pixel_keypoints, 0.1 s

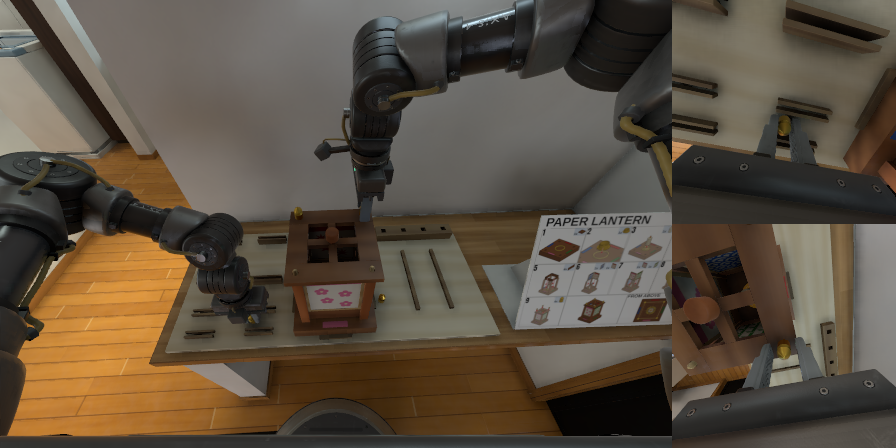R 60 -32 539, 1 67 74, -4 -74 67, 32. L -213 237 632, 0 67 74, 100 -4 3, 17. Base. Head 0 48. Camera 656, -1 -67 -74

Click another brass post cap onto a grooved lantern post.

R535387455530476461527451464 L399599471418632475409633475 B500500500
